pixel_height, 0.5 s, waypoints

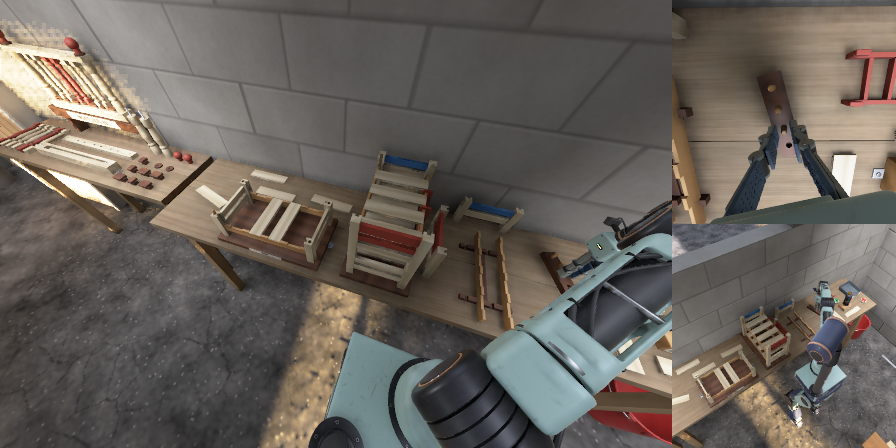R 751 665 311, 0 100 0, 100 0 -7, 22. Base. Camera 714, 0 80 61, 100 0 0

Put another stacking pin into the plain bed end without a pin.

R569271048500500500478
